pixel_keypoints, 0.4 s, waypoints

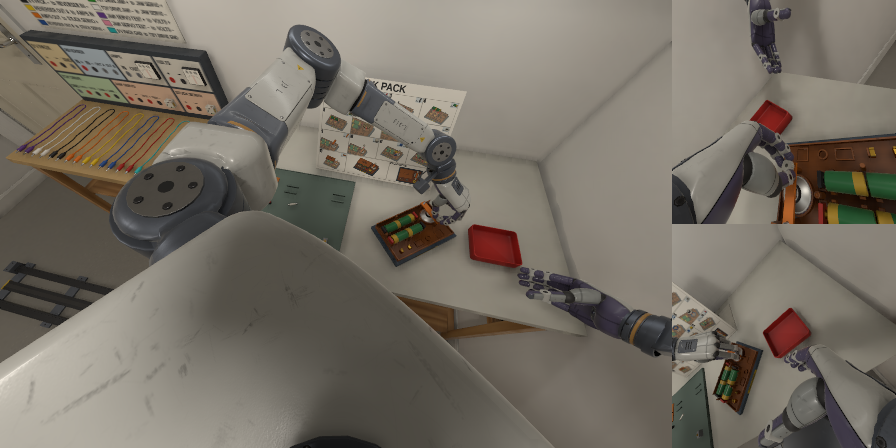R 418 127 484, -83 -13 54, 56 -20 81, 96, tips 15 -12 123, 21 106 124, 4 106 125, -13 107 122, -28 104 102. L 306 -19 655, -1 49 87, -83 -49 27, 9, tips 15 -34 124, 24 -58 125, 6 -58 125, -10 -43 56, -22 -42 50. Base. Head 47 60. Camera 629, 0 -49 -87

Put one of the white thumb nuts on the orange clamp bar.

Rt500500500i500500500r500500500l500500500 L622452500600485500606493500t502483494i498509497m500507497r500500500l500500500 B500500500
